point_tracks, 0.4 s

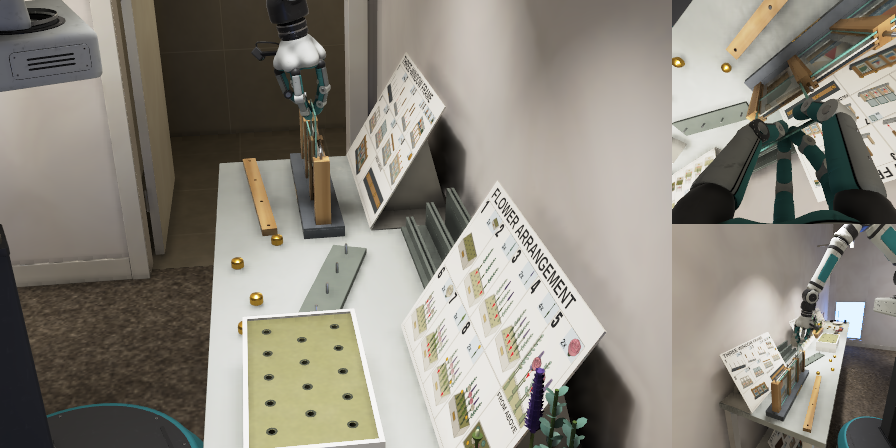R -51 -239 1644, 21 87 45, 97 -24 1, 2, tips 0 -5 146, 29 -10 147, 7 9 147, -6 9 147, -29 -10 146. Base. Camera 784, -2 -89 -45
0: (296.6, 49.4, 1.591)
1: (304.8, 107.5, 1.644)
2: (315.5, 104.9, 1.644)
3: (0.000, -0.005, 0.146)
4: (0.029, -0.010, 0.147)
5: (0.007, 0.009, 0.147)
6: (-0.006, 0.009, 0.147)
7: (-0.029, -0.010, 0.146)
base: (0.000, 0.000, 0.000)

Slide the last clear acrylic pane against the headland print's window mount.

0: (297.5, 77.0, 1.616)
1: (306.2, 133.2, 1.669)
2: (315.6, 130.9, 1.670)
3: (0.000, 0.006, 0.139)
4: (0.029, -0.009, 0.147)
5: (0.001, 0.002, 0.142)
6: (-0.001, 0.002, 0.142)
7: (-0.029, -0.010, 0.147)
